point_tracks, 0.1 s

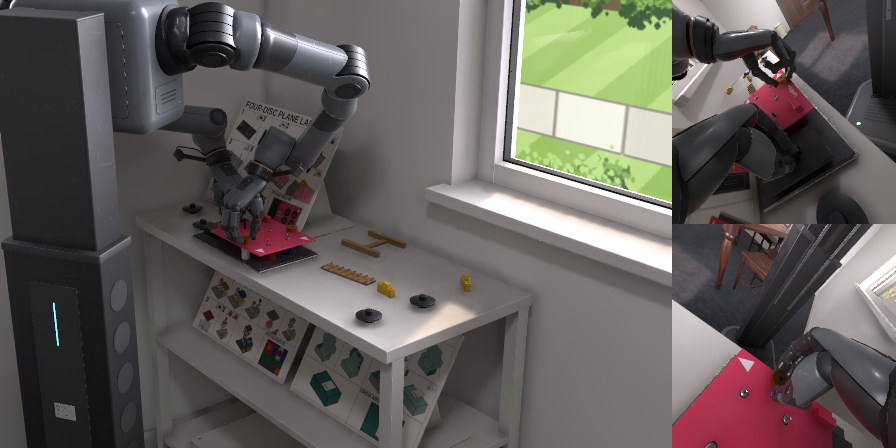R -209 27 2209, 0 94 34, -77 22 -60, 22, tips 17 25 124, 25 64 125, 6 63 124, -13 40 67. L -263 -14 2376, 0 94 34, -63 -26 73, 8, tips 17 -33 123, 24 -58 125, 6 -58 125, -14 -43 56. Base. Camera 849, 0 -94 -34
0: (241.7, 184.8, 2.168)
1: (251.0, 232.8, 2.221)
2: (235.8, 237.0, 2.196)
3: (0.017, 0.025, 0.124)
4: (0.025, 0.064, 0.125)
5: (0.006, 0.063, 0.124)
6: (-0.013, 0.040, 0.067)
10: (225.9, 170.5, 2.336)
11: (224.6, 215.9, 2.387)
12: (231.0, 218.9, 2.366)
13: (0.017, -0.033, 0.123)
14: (0.024, -0.058, 0.125)
15: (0.006, -0.058, 0.125)
16: (-0.014, -0.043, 0.056)
base: (0.000, 0.000, 0.000)

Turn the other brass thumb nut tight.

0: (242.0, 185.0, 2.168)
1: (248.3, 234.0, 2.216)
2: (239.6, 236.4, 2.201)
3: (0.018, 0.041, 0.119)
4: (0.025, 0.059, 0.123)
5: (0.006, 0.060, 0.122)
6: (-0.013, 0.040, 0.064)
10: (225.8, 172.1, 2.338)
11: (225.3, 217.8, 2.386)
12: (229.8, 219.9, 2.372)
13: (0.019, -0.051, 0.117)
14: (0.024, -0.047, 0.121)
15: (0.006, -0.050, 0.122)
16: (-0.013, -0.043, 0.056)
